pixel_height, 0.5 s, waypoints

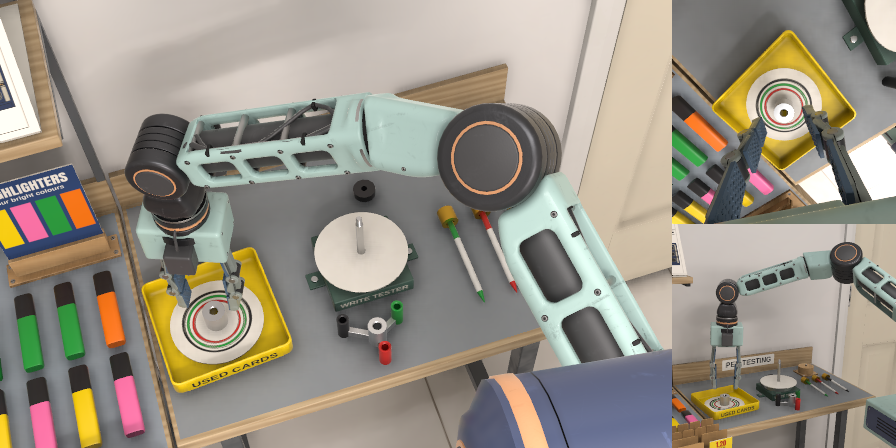R -221 1078 624, 0 100 0, 100 0 -10, 52. Base. Camera 1159, -5 83 56, 100 6 0

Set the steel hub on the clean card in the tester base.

R213311030500500500500
